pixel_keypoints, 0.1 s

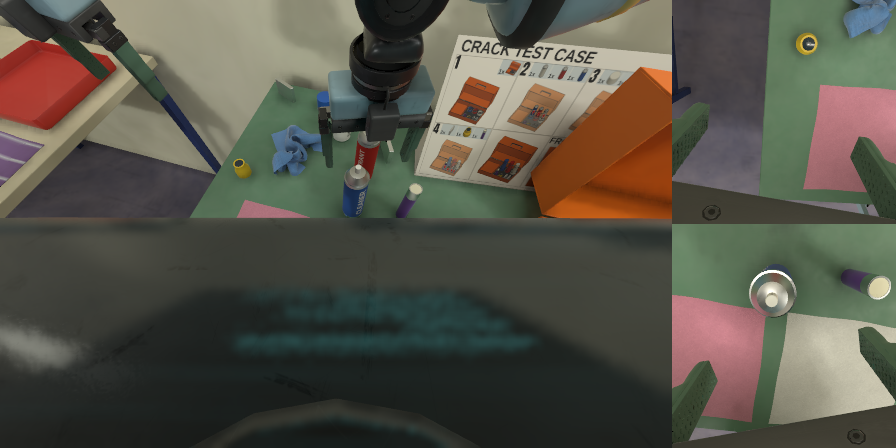R 50 -108 352, 1 38 92, 100 -8 2, 110. L -319 -220 339, 3 34 94, 91 38 -17, 110. Base. Head 0 66. Camera 520, 0 -41 -91

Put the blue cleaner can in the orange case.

R534287497482404493564394499 L180126497 B500500500 E501499
